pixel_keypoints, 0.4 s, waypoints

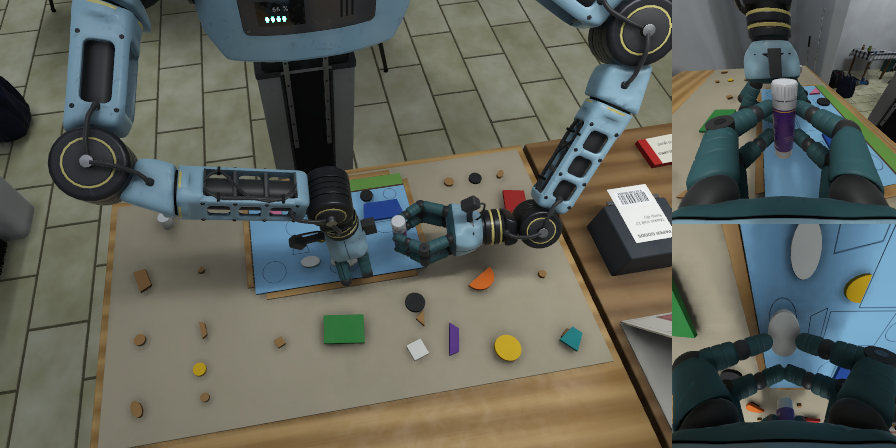R 35 64 863, 21 46 86, -16 -85 50, 19, tips 19 -17 108, 19 18 109, -19 6 109, -19 -6 109. L 113 18 813, -98 9 17, 1 -86 51, 16, tips 18 16 130, 19 -16 130, -19 -16 130, -19 16 130. Base. Camera 805, -2 -50 -86

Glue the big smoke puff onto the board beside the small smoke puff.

R504507499518559503516542495t500502499i500497499m500497498r500503498 L635505500563506495564522505t500479491i501535478m501536477r499463475 B500500500
